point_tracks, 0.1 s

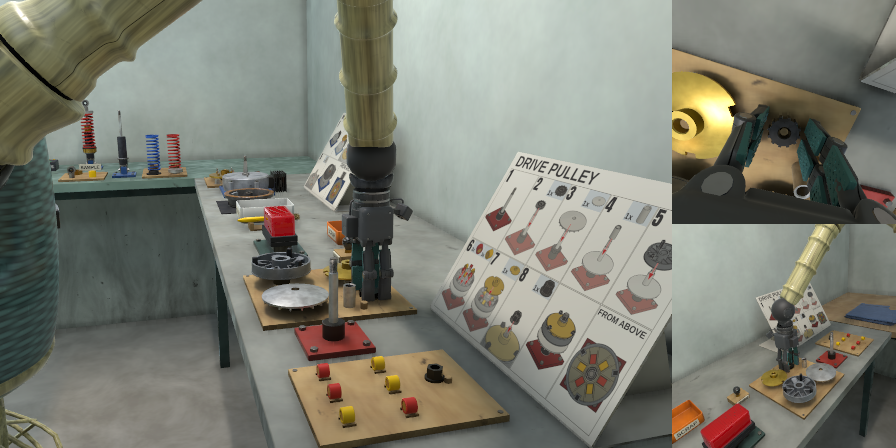R 61 109 1074, 1 97 23, 27 22 -94, 50. Camera 1186, 0 -97 -23
0: (370.1, 218.2, 1.046)
1: (363.5, 278.3, 1.106)
2: (376.2, 290.6, 1.041)

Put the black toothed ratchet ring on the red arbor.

0: (369.6, 218.2, 1.046)
1: (365.2, 279.9, 1.097)
2: (374.4, 288.8, 1.050)
